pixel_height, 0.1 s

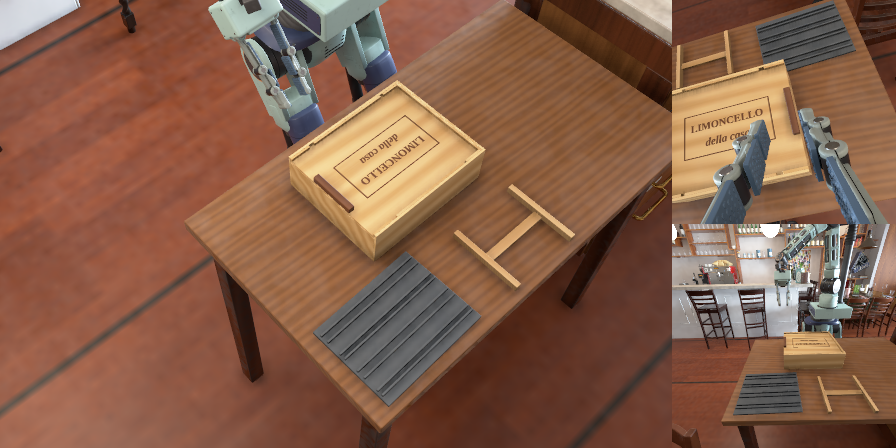R -73 995 896, 46 75 -47, -73 2 -68, 32. Base. Camera 1287, 0 85 53, 100 -1 0

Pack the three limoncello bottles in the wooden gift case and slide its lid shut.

done
